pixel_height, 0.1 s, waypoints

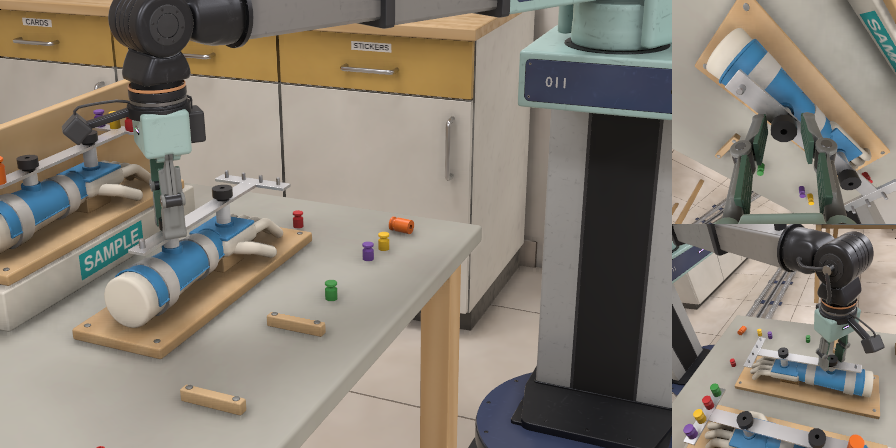R -202 419 1087, 0 100 0, -36 0 93, 34. Camera 516, -1 37 93, 100 2 0

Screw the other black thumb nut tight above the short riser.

R169218097500500500466
